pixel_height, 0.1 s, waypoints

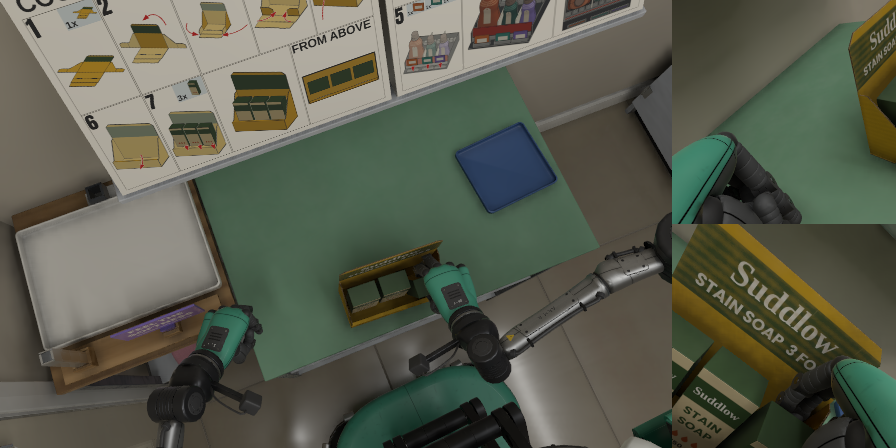R 167 1043 169, -8 96 25, -31 -27 91, 30, tips 15 22 124, 24 67 126, 7 67 126, -10 43 56, -22 42 51. L -138 1014 83, 28 95 9, -16 14 -98, 0, tips 21 -44 80, 18 -47 124, 6 -44 74, -10 -40 66, -23 -39 60. Base. Camera 1134, 0 97 26, 100 0 0

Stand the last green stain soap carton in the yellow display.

R427282090500500500506t500498500i500503500m500504500r500499501l500500500 L256329121t500500500i499500500m500500500r500500500l500501501 B500501500
